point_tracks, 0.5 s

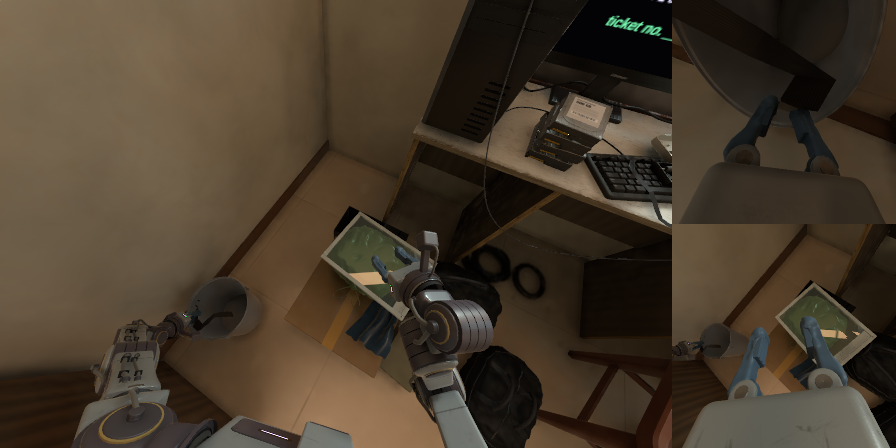R 107 70 450, -28 -35 90, 93 -32 16, 36. L -533 350 844, 9 7 99, -57 82 0, 14. Base. Camera 1217, 0 -46 -89
0: (426.5, 295.9, 0.343)
1: (375.6, 262.6, 0.446)
2: (400.5, 253.0, 0.455)
10: (167.1, 328.7, 0.725)
11: (191.0, 319.6, 0.844)
12: (196.2, 312.2, 0.844)
base: (0.000, 0.000, 0.000)

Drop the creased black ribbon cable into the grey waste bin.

0: (426.5, 296.1, 0.343)
1: (375.5, 262.7, 0.446)
2: (400.5, 253.1, 0.455)
10: (167.4, 328.6, 0.725)
11: (188.7, 323.2, 0.844)
12: (199.0, 308.3, 0.844)
